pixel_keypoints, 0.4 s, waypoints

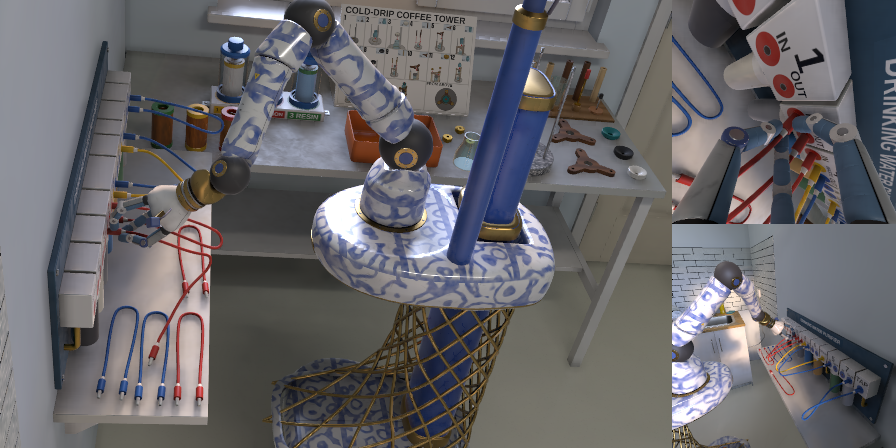R -404 13 1681, -85 41 33, -33 -90 27, 10, tips 0 -10 147, 17 10 145, -9 1 147. Base. Camera 1253, 14 -79 -59

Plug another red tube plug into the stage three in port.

R330471501283519502279503501t500520488i476486487m526489481 B500500500
